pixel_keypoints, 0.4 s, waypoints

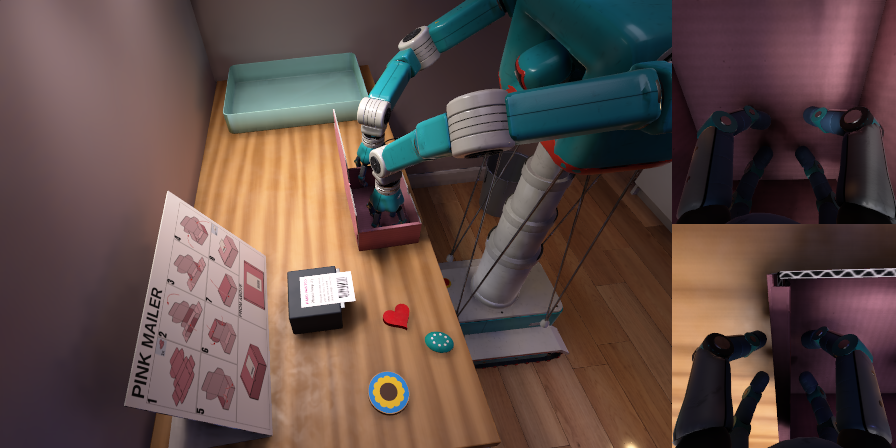R 104 -136 1130, 4 65 76, -62 61 -49, 49, tips 0 -31 124, 31 0 123, 0 31 124, -31 0 123. L 133 -6 1042, 6 65 75, 61 -62 49, 44, tips 0 33 121, 26 0 121, 0 -25 120, -25 0 121. Base. Camera 795, -6 -66 -75

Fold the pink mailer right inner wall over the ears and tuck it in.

R536355457540400460529418462t500501499i500500500m500499500r500500500 L550452506556488508541514501t500502501i509500502m500491502r492500502 B500500500
